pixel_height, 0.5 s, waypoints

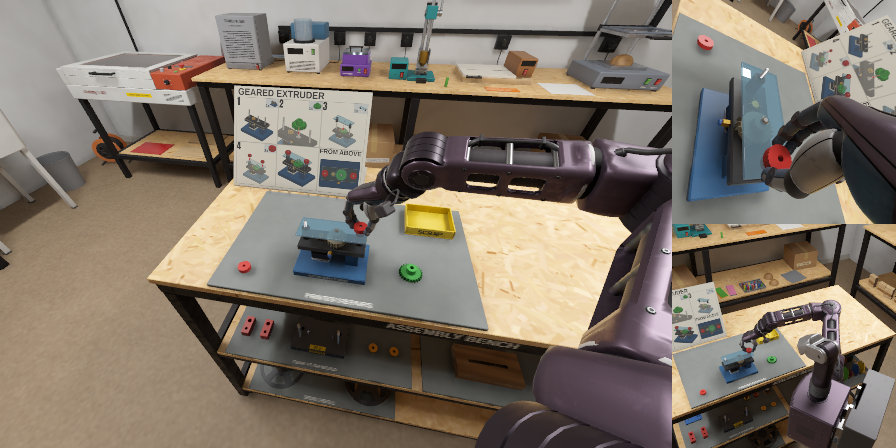R 49 362 397, 1 100 0, -71 1 71, 21, tips 14 23 104, 20 56 105, 5 57 104, -9 34 49, -18 33 45. Base. Head -24 42. Camera 493, 0 67 75, 100 0 0

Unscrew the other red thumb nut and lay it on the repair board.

R360224134500386501485t499520493i499490497m499491496r500500500l500501499 B500500500 E501500
